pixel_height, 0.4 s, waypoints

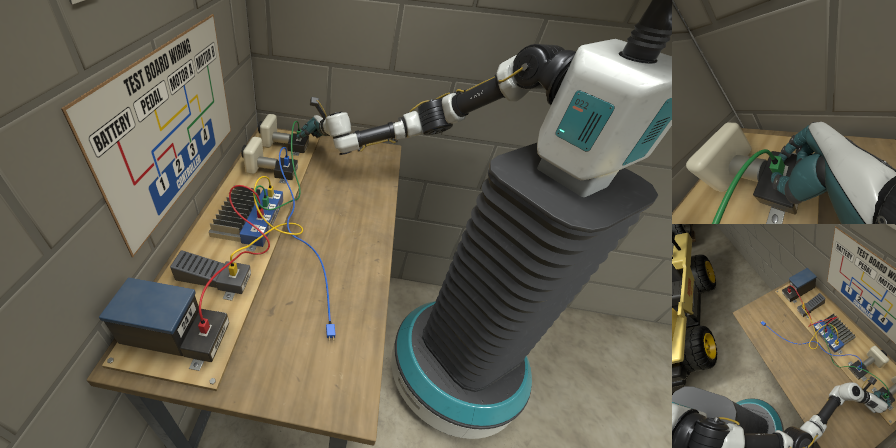R -91 714 1247, -73 67 14, 18 0 98, 6, tips 17 31 123, 19 60 125, 7 45 63, -10 43 56, -22 41 51. Base. Camera 782, 4 68 73, 100 -6 0

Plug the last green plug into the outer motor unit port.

R300135060499503500494t504538481i505463479m500500500r500500500l500500500 B500500500
